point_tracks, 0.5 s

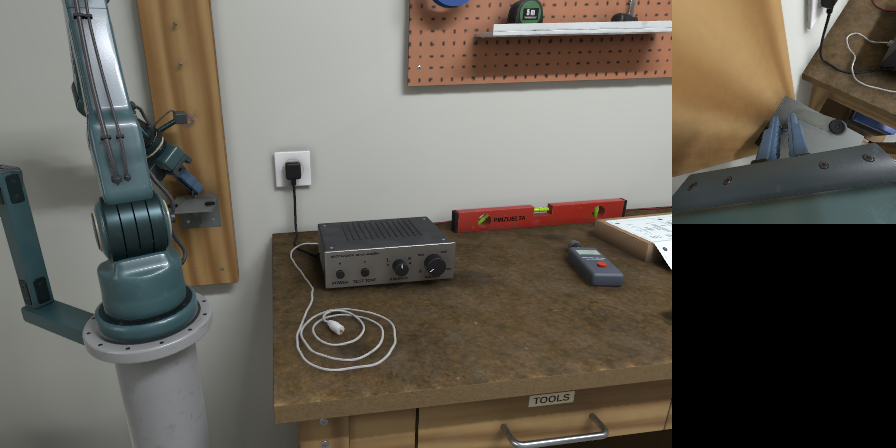R -312 -82 1035, 44 54 72, 76 20 -61, 11. Camera 1271, -3 -94 -34
0: (154.4, 150.0, 0.948)
1: (189.2, 184.5, 1.044)
2: (197.4, 186.7, 1.025)

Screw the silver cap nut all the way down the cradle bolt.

0: (167.1, 150.9, 0.934)
1: (185.4, 185.3, 1.040)
2: (201.2, 186.2, 1.030)
